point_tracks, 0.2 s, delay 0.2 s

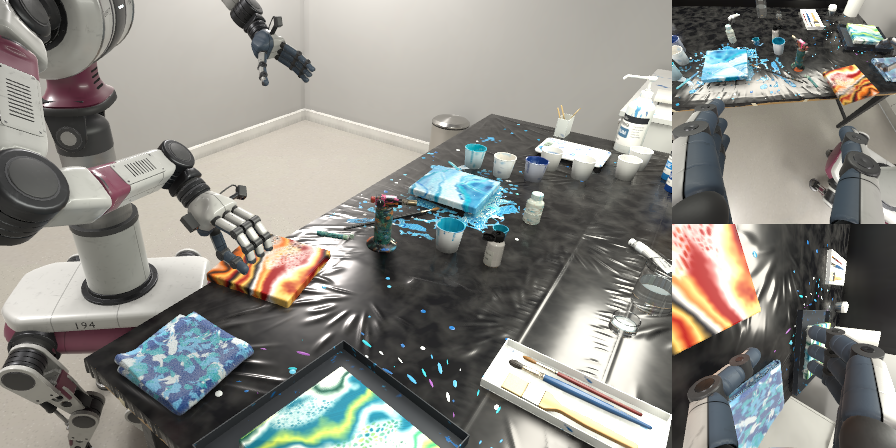R -163 64 898, 65 76 -3, 52 -48 -71, 55, tips 0 -37 145, 23 36 146, 0 35 146, -23 35 146. L -137 -412 1332, 51 84 -18, -74 33 -58, 126, tips 0 76 145, 23 -74 147, 0 -74 147, -23 -74 147. Camera 1396, 3 -86 -51
0: (207.0, 208.9, 0.902)
1: (240.7, 265.5, 0.924)
2: (256.2, 248.3, 0.871)
3: (0.000, -0.037, 0.145)
4: (0.023, 0.036, 0.146)
5: (0.000, 0.035, 0.146)
6: (-0.023, 0.035, 0.146)
10: (264.7, 42.0, 1.354)
11: (264.0, 79.4, 1.290)
12: (306.2, 71.4, 1.375)
13: (0.000, 0.076, 0.145)
14: (0.023, -0.074, 0.147)
15: (0.000, -0.074, 0.147)
16: (-0.023, -0.074, 0.147)

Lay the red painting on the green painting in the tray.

0: (193.3, 194.1, 0.988)
1: (230.4, 242.6, 1.002)
2: (241.6, 221.0, 0.953)
10: (264.6, 42.0, 1.353)
11: (263.9, 79.3, 1.289)
12: (306.1, 71.3, 1.374)
